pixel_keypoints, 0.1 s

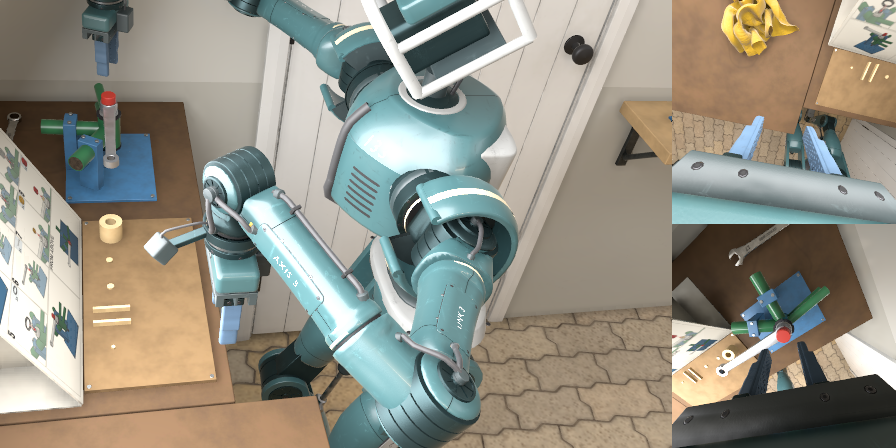R -419 -296 1494, -16 74 65, 13 -64 76, 37. L -136 110 996, -16 75 64, -23 -66 71, 56. Base. Camera 1040, 16 -75 -64

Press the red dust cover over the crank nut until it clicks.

R270163497267265497278242497 L396525500 B500500500
